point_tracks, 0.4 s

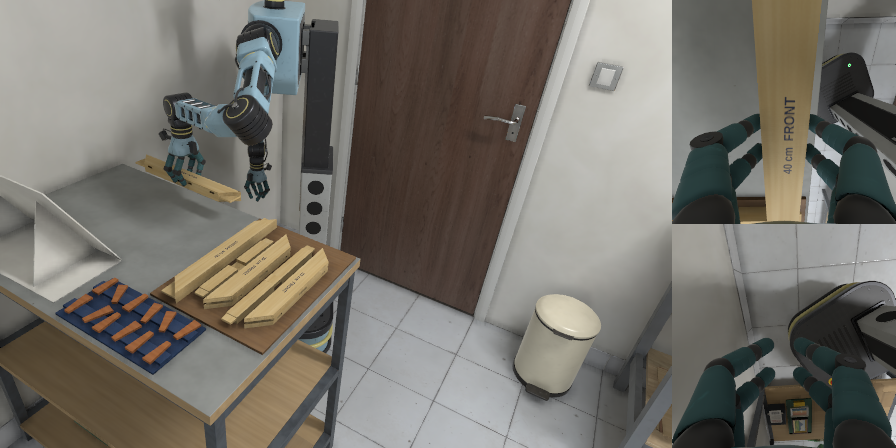R -350 -126 2147, -7 84 53, 83 35 -44, 20, tips 19 -18 131, 19 18 131, -19 18 131, -19 -18 131. L -453 -143 1463, -7 85 53, 52 -42 74, 39, tips 19 28 131, 19 -27 131, -19 -27 131, -19 28 131. Base. Camera 1634, 8 -84 -53
0: (255.8, 170.2, 2.083)
1: (252.8, 193.2, 2.156)
2: (259.5, 196.1, 2.138)
3: (0.019, -0.018, 0.131)
4: (0.019, 0.018, 0.131)
5: (-0.019, 0.018, 0.131)
6: (-0.019, -0.018, 0.131)
10: (181.5, 138.6, 1.400)
11: (192.5, 172.6, 1.485)
12: (177.9, 179.2, 1.442)
13: (0.019, 0.028, 0.131)
14: (0.019, -0.027, 0.131)
15: (-0.019, -0.027, 0.131)
16: (-0.019, 0.028, 0.131)
base: (0.000, 0.000, 0.000)

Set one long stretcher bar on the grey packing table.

0: (256.0, 170.3, 2.083)
1: (253.0, 193.2, 2.156)
2: (259.7, 196.1, 2.138)
4: (0.019, 0.018, 0.132)
5: (-0.019, 0.018, 0.132)
6: (-0.019, -0.018, 0.132)
10: (180.7, 144.7, 1.465)
11: (189.0, 177.4, 1.546)
12: (179.0, 182.4, 1.513)
13: (0.019, 0.008, 0.125)
14: (0.019, 0.003, 0.119)
15: (-0.019, 0.003, 0.119)
16: (-0.019, -0.002, 0.119)
base: (0.000, 0.000, -0.001)
